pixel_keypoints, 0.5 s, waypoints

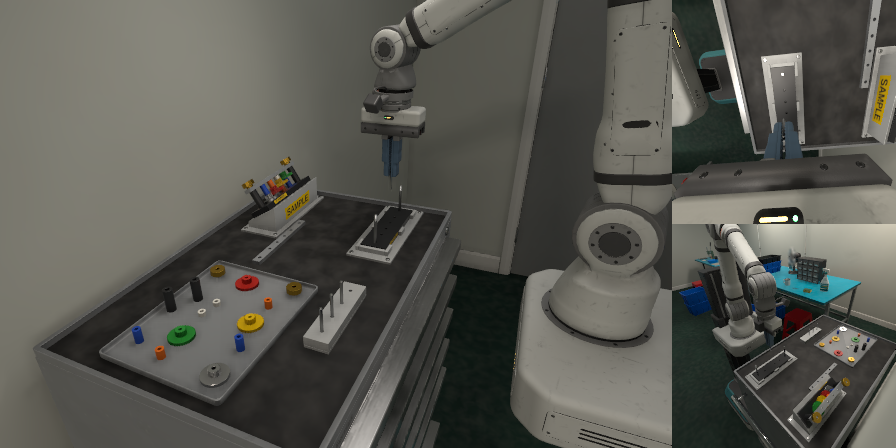R 108 -107 887, 2 89 45, -91 -17 39, 3. Base. Camera 457, -2 -89 -46

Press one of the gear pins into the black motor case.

R560370583563453581554452578 B500500500
